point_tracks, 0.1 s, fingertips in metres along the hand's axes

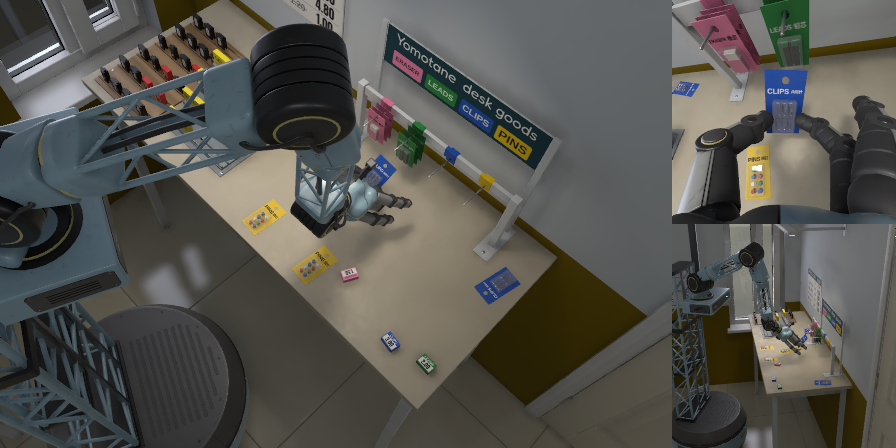R 75 -97 1370, 39 -25 88, 69 72 -10, 28, tips 0 -27 175, 30 98 176, 0 25 177, -30 95 176. Base. Camera 2087, 4 -50 -86
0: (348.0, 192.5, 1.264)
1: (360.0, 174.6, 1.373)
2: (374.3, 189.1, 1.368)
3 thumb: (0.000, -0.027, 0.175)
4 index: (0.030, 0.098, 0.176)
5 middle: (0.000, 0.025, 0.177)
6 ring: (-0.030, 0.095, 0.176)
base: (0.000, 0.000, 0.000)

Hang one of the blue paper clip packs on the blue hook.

0: (355.2, 211.3, 1.268)
1: (378.4, 187.6, 1.358)
2: (388.7, 197.3, 1.352)
3 thumb: (0.000, -0.020, 0.173)
4 index: (0.030, 0.098, 0.175)
5 middle: (0.000, 0.014, 0.174)
